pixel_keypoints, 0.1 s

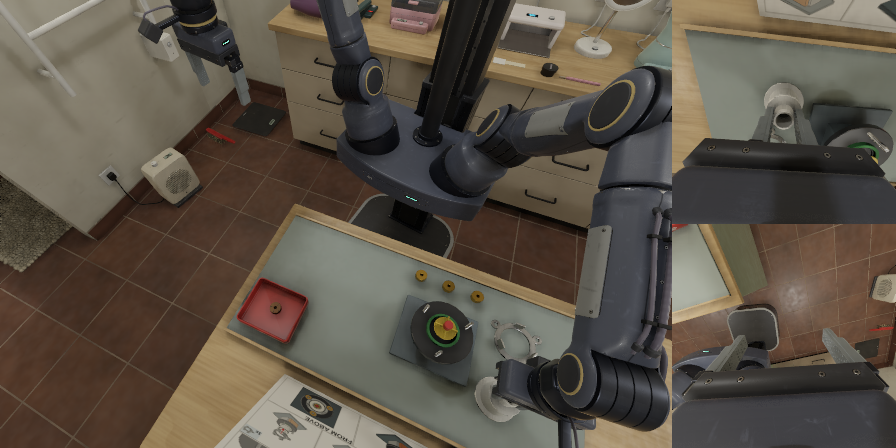R -234 -283 636, 2 53 85, -82 -47 32, 110. L 290 289 510, 2 54 84, -92 -33 23, 27. Base. Camera 662, -2 -53 -84

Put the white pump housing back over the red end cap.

R365203500410312500366281500 L714748495660748495684764498 B500500500
